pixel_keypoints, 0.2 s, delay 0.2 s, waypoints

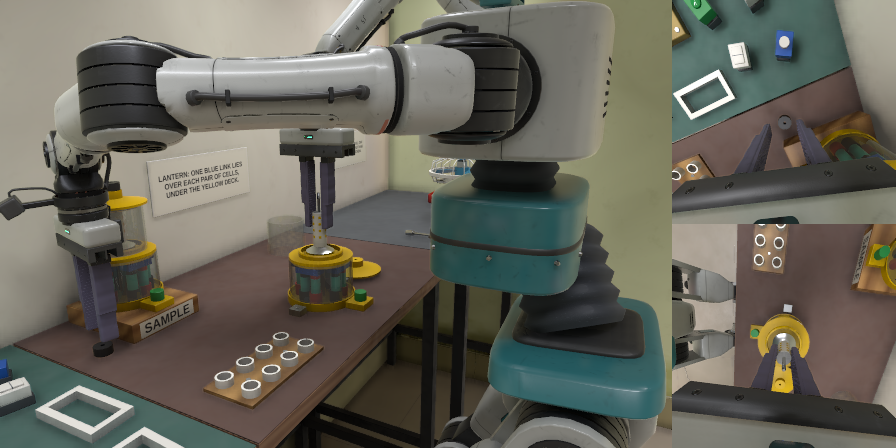R -31 -7 894, 2 97 25, -86 -11 50, 24. L -351 152 736, 2 97 25, -71 -16 68, 47. Base. Camera 367, -2 -97 -25

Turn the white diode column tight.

R480394500495490521467494479 L255535500258639500275660500 B500500500
